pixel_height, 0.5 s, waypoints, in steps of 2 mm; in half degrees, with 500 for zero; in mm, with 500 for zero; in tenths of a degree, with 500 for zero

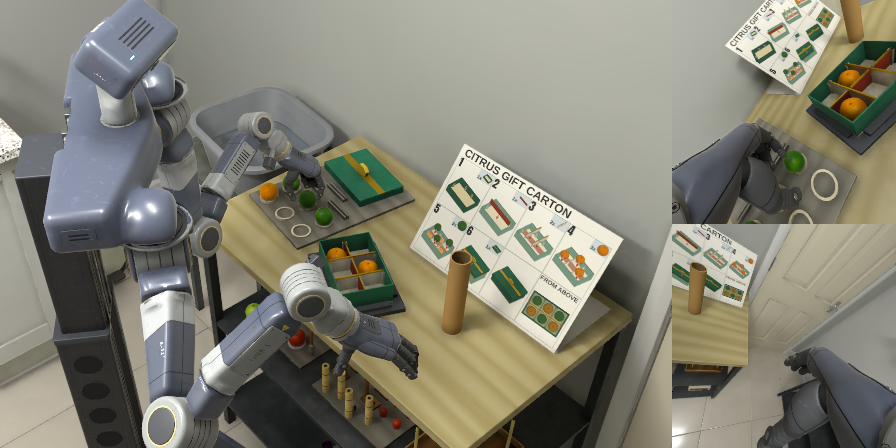R 68 1094 914, 0 100 0, 99 0 15, 96, tips 15 -12 123, 21 106 124, 4 106 125, -13 107 122, -28 104 102. L -70 1327 1661, 0 100 0, -100 0 -8, 30, tips 15 -16 125, 15 -78 126, 6 -44 74, -10 -41 66, -22 -39 59. Base. Camera 2335, 0 65 76, 100 0 0

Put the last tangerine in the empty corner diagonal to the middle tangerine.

R373365621500500500500 L270171496499457504501t500500500i500500500m500500500r500500500l500500500 B500500500
